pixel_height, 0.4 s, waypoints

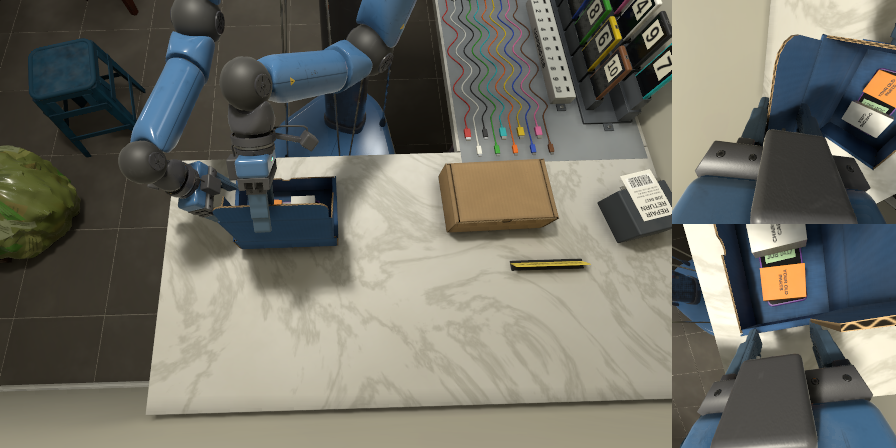R -249 777 301, 42 91 1, 3 0 -100, 70. L -131 612 208, 2 73 -69, -3 69 72, 42. Base. Camera 857, -1 95 31, 100 1 0

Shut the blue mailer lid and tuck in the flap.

R229204073500500501499 L266230224467500498469 B500500500
